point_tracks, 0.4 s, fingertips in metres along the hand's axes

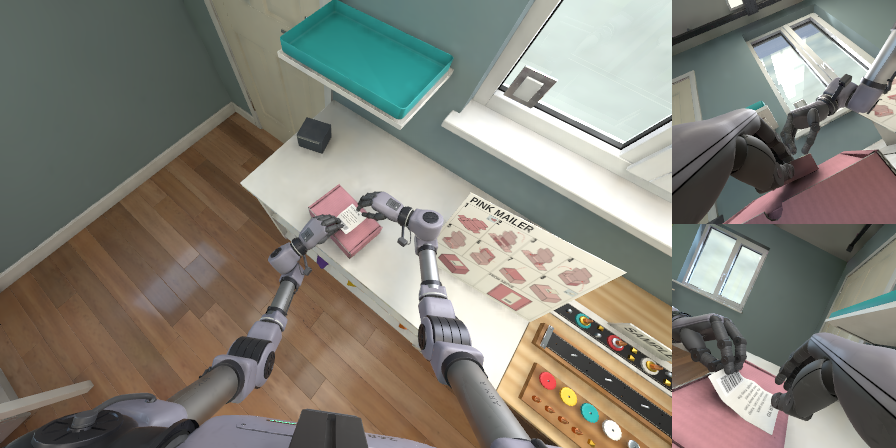R 93 -45 807, -58 10 81, -59 -74 -33, 11, tips 15 34 125, 22 60 125, 5 60 125, -12 61 121, -31 62 109. L 10 8 809, 74 -29 61, -34 62 71, 0, tips 15 -41 123, 21 -51 125, 5 -53 124, -11 -50 121, -28 -49 109. Base. Head 7 69. Camera 1644, 0 -36 -93
0: (388.1, 204.5, 0.710)
1: (364.1, 213.6, 0.812)
2: (359.2, 206.8, 0.801)
3 thumb: (0.015, 0.034, 0.125)
4 index: (0.022, 0.060, 0.125)
5 middle: (0.005, 0.060, 0.125)
6 ring: (-0.012, 0.061, 0.121)
7 little: (-0.031, 0.062, 0.109)
10: (310.1, 236.3, 0.736)
11: (336.9, 227.0, 0.816)
12: (338.9, 223.5, 0.802)
13 thumb: (0.015, -0.041, 0.123)
14 index: (0.021, -0.051, 0.125)
15 middle: (0.005, -0.053, 0.124)
16 ring: (-0.011, -0.050, 0.121)
17 little: (-0.028, -0.049, 0.109)
base: (0.000, 0.000, 0.000)
head: (0.121, 1.201)

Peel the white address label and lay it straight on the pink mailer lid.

0: (379.8, 203.7, 0.733)
1: (357.6, 212.7, 0.835)
2: (352.6, 206.0, 0.825)
3 thumb: (0.015, 0.033, 0.125)
10: (310.2, 236.3, 0.736)
11: (337.0, 227.1, 0.816)
12: (338.9, 223.5, 0.802)
13 thumb: (0.017, -0.049, 0.120)
14 index: (0.020, -0.044, 0.122)
15 middle: (0.005, -0.050, 0.123)
17 little: (-0.029, -0.050, 0.109)
